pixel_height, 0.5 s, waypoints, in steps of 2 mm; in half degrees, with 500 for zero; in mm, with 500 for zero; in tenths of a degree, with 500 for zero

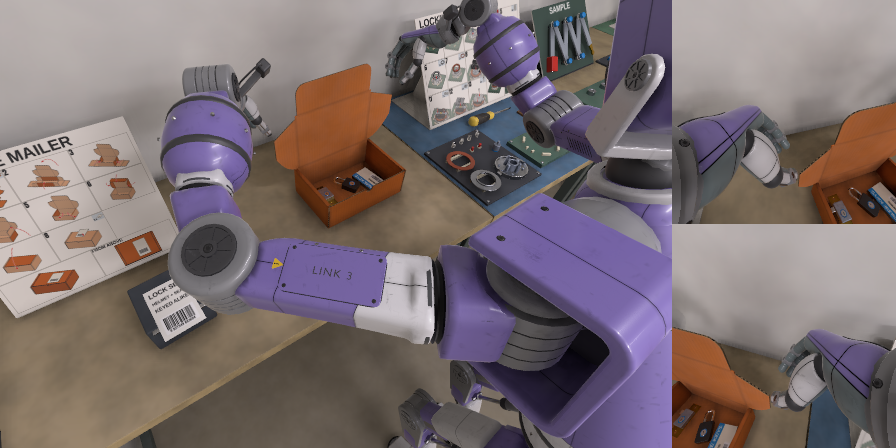R 170 460 876, -39 87 -31, -58 2 81, 32, tips 15 24 124, 21 70 125, 4 71 125, -13 71 122. L -145 459 649, 42 87 27, 58 -2 -81, 32, tips 15 -22 124, 21 -69 125, 4 -70 125, -13 -71 122. Base. Camera 1520, 3 77 64, 100 -3 0

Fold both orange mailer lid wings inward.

R390084520500500500496t500501500i500498500m500499500r500497500 L269129520500500500495t500495499i500501500m500502499r500502500 B500500500
